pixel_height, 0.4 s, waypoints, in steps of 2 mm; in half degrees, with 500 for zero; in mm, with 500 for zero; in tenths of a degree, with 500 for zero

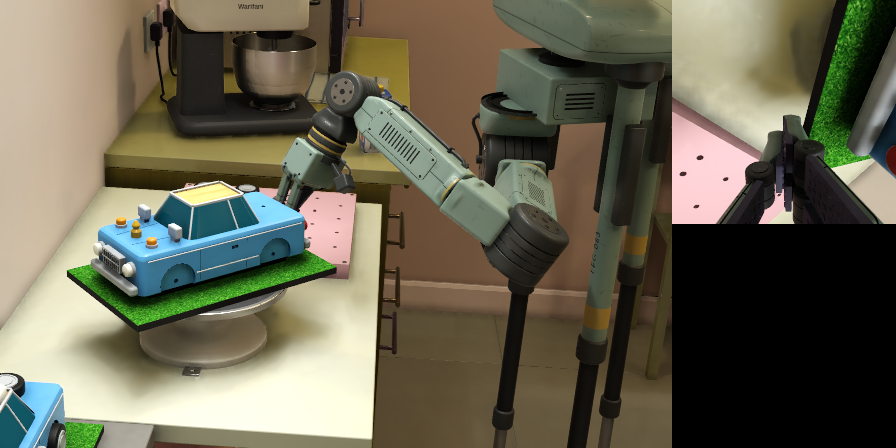R -63 699 1665, -46 88 -11, -60 -40 -69, 0. Base. Camera 1662, 2 38 92, 100 -5 0

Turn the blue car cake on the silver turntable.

R229218482503490490501
